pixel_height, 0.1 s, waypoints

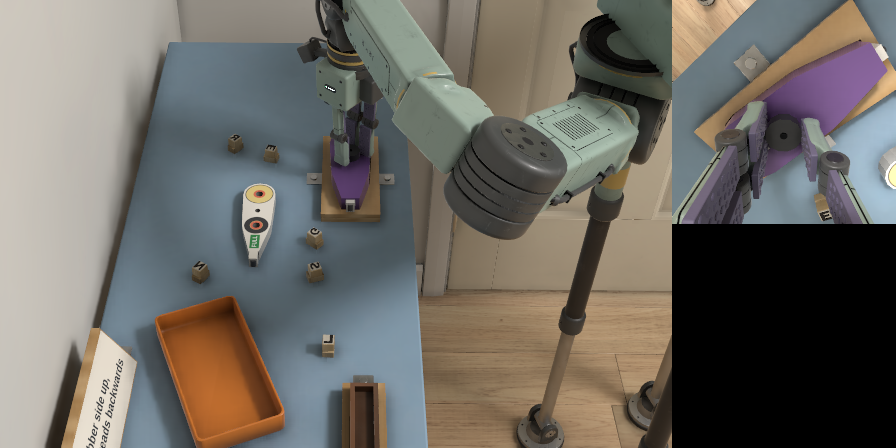R 22 858 1062, 0 100 0, -65 0 -76, 25. Camera 914, 0 69 73, 100 0 0

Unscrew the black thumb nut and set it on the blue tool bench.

R349145055500468500488
